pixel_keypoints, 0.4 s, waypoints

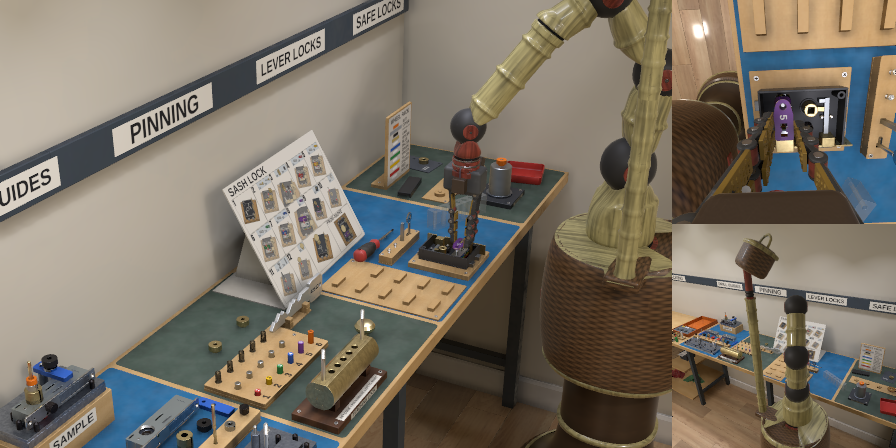R 301 28 2408, 0 90 43, -89 -20 42, 25. Base. Camera 1137, 0 -90 -43

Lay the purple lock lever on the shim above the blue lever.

R625453502630525502616520501 B500500500
